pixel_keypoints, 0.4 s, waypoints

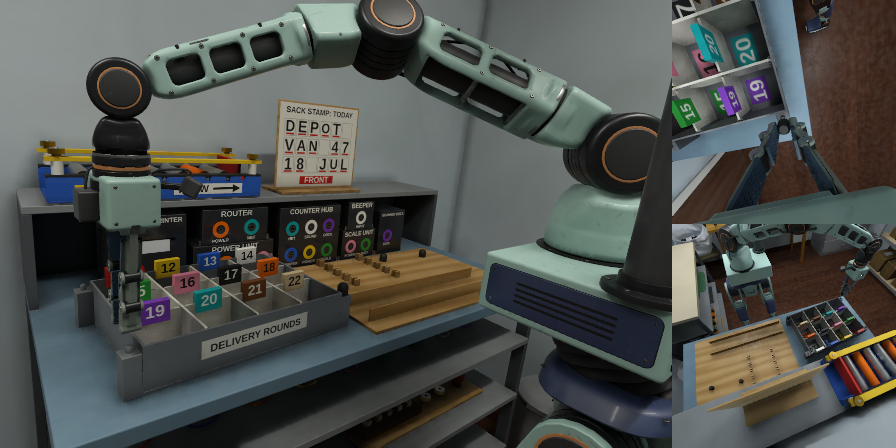R -276 115 561, -9 97 23, 66 23 -71, 21. Base. Camera 1171, 9 -97 -23

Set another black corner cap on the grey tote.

R288506503288633490293642516 B500500500
